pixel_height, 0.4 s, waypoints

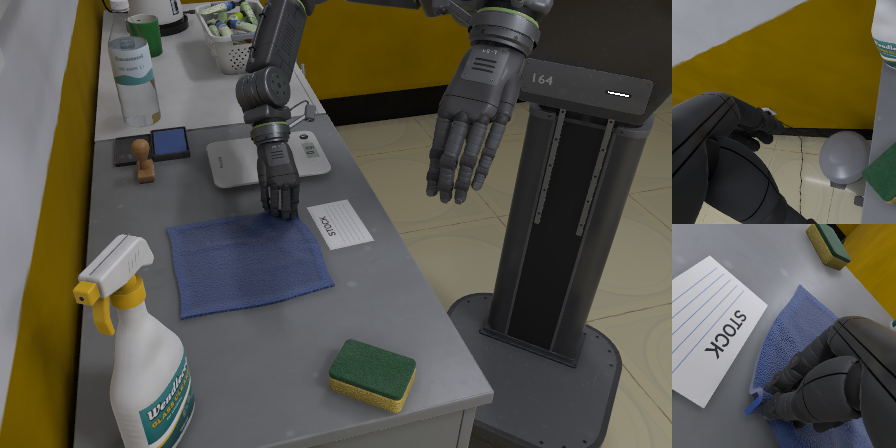R -79 600 859, 1 100 -2, 28 -2 -96, 0, tips 12 33 106, 18 46 107, 3 46 106, -11 38 102, -23 40 92. L 121 319 537, 0 100 0, 49 0 87, 81, tips 13 10 103, 18 -89 104, 3 -90 105, -11 -90 102, -24 -88 86. Camera 622, 0 59 81, 100 0 0

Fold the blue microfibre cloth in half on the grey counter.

R292196075500499500499t502516495i499489496m501494498r500500499l500500500 L455163303500500500500
